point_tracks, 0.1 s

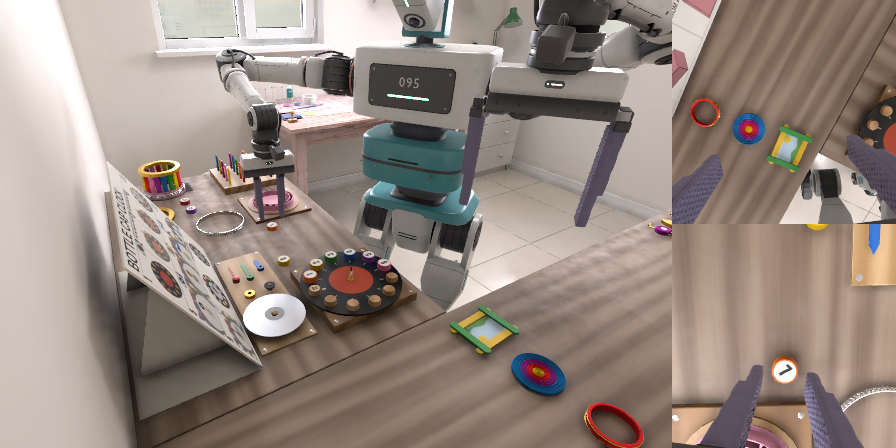R -175 -30 1047, -1 87 49, -94 16 -31, 45. L 240 -26 500, -1 87 49, -91 -21 36, 128. Base. Camera 537, 1 -87 -49
0: (267.2, 170.6, 0.988)
1: (282.2, 210.2, 1.057)
2: (258.7, 213.9, 1.037)
10: (545.1, 109.1, 0.442)
11: (461.4, 192.5, 0.527)
12: (584.9, 214.4, 0.473)
base: (0.000, 0.000, 0.000)

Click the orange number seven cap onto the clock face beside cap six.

0: (266.8, 174.1, 0.991)
1: (282.1, 213.3, 1.060)
2: (258.7, 217.1, 1.040)
10: (544.9, 109.4, 0.442)
11: (461.3, 192.8, 0.527)
12: (584.8, 214.7, 0.474)
